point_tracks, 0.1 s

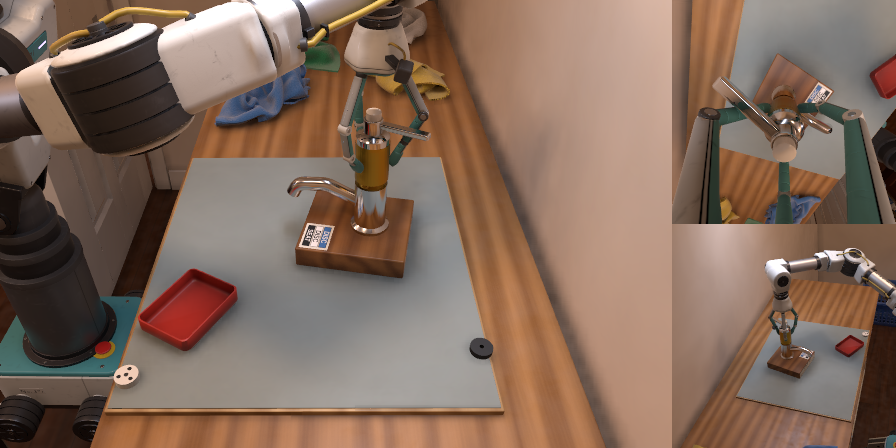R 54 -99 873, 0 77 63, -98 -11 13, 45, tips 0 -29 198, 25 15 199, -24 14 199. Base. Camera 654, -1 -77 -63
0: (374.8, 81.0, 0.797)
1: (393.0, 158.2, 0.869)
2: (349.6, 154.0, 0.877)
3: (0.000, -0.029, 0.198)
4: (0.025, 0.015, 0.199)
5: (-0.024, 0.014, 0.199)
base: (0.000, 0.000, 0.000)

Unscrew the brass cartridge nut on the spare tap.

0: (374.8, 80.8, 0.796)
1: (386.0, 151.4, 0.881)
2: (357.0, 160.3, 0.863)
3: (0.000, -0.015, 0.195)
4: (0.006, 0.002, 0.193)
5: (-0.005, 0.003, 0.193)
